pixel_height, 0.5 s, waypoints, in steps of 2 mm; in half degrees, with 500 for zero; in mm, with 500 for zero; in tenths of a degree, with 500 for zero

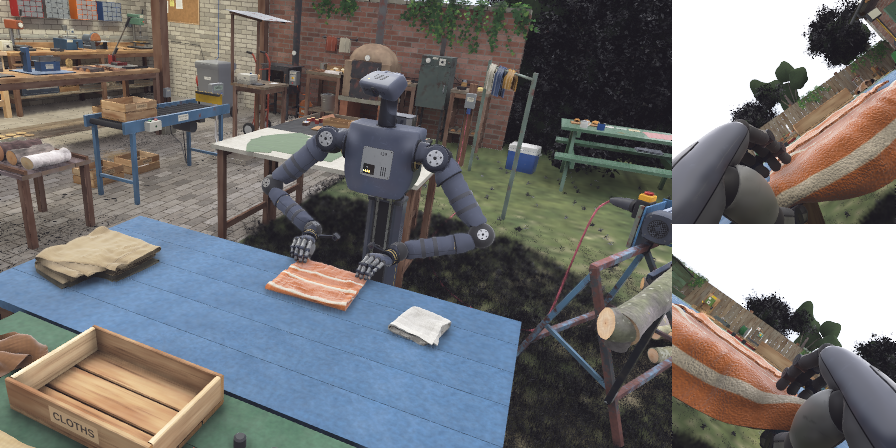R -46 822 1614, -12 62 -77, -10 -78 -61, 45, tips 15 14 124, 21 73 125, 4 75 125, -12 74 122, -28 63 109. L 161 822 1526, -47 62 -62, 37 78 50, 47, tips 15 -14 125, 21 -76 126, 4 -76 126, -13 -75 122, -28 -90 109. Base. Camera 1621, 3 38 93, 100 -9 0

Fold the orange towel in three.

R304260403500500500492t500500500i500494500m500490500r500490500l500490500 L362275403500500500484t500493500i500511500m500510500r500510500l500500500 B500500500
